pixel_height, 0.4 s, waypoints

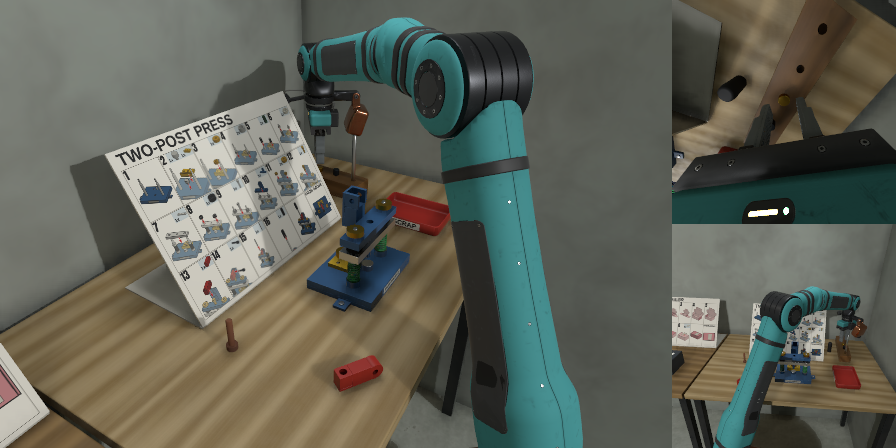R -36 449 1094, 0 100 0, -10 0 99, 34. Camera 530, 1 51 86, 100 -1 0

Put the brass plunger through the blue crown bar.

R318165053
